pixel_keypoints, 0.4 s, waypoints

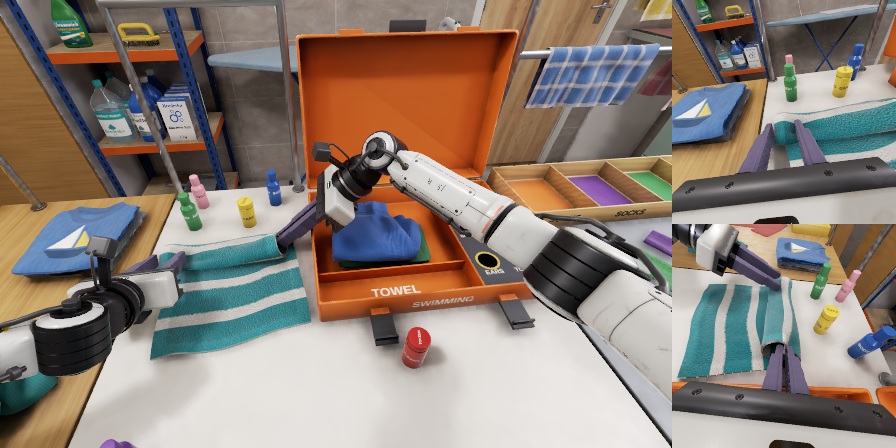R -102 27 617, -71 54 45, -3 -67 74, 6. L -321 69 583, -14 -21 97, 99 -12 12, 40. Base. Head -5 42. Camera 1268, 0 -74 -67

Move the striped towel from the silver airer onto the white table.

R489461514448520512449503518 L301592503346551502316557503 B500500500
